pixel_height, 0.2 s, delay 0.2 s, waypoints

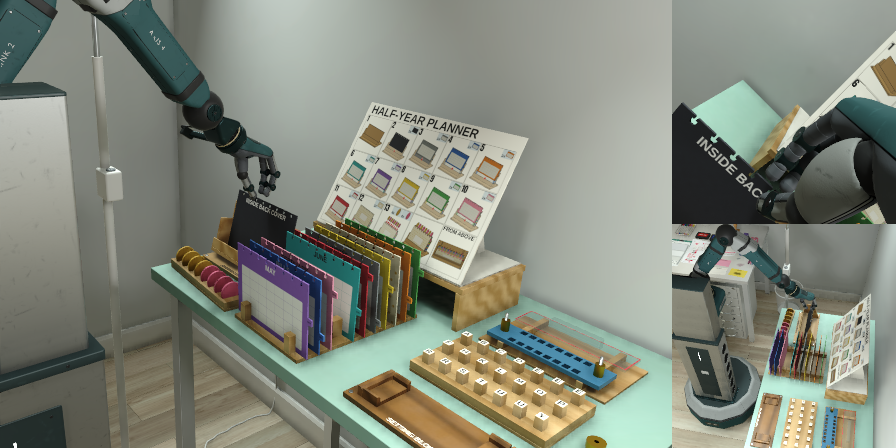R -144 417 1330, 11 99 11, 70 -15 69, 11, tips 15 34 124, 21 60 125, 4 60 125. Base. Camera 603, 2 34 94, 100 -5 0

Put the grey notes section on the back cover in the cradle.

R269192197501510499489t501510497i499493498m501496498
